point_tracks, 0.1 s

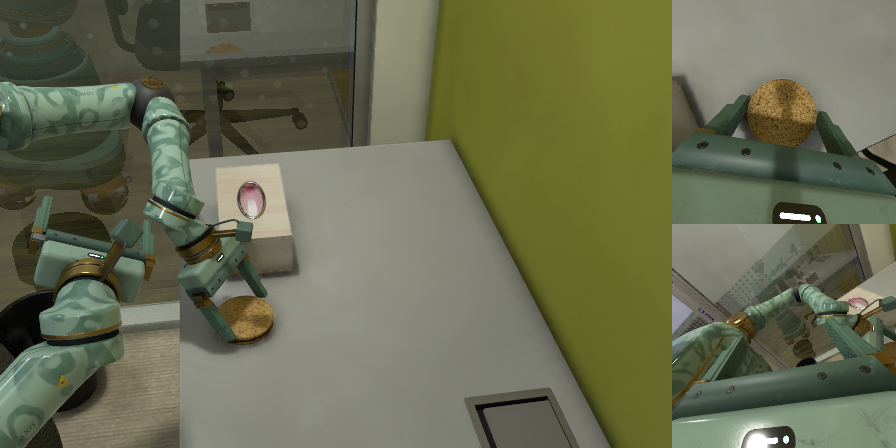R -296 -5 926, -19 -56 81, 89 24 38, 110. L -149 142 1210, 46 80 39, -40 57 -71, 95. Camera 900, 1 -78 -63
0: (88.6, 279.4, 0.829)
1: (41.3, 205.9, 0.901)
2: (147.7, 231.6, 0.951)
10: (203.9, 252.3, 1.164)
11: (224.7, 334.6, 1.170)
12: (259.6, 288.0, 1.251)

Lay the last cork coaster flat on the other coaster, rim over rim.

0: (88.6, 279.5, 0.829)
1: (41.3, 206.0, 0.901)
2: (147.8, 231.7, 0.951)
10: (203.8, 252.7, 1.166)
11: (225.8, 333.1, 1.174)
12: (258.3, 289.8, 1.250)
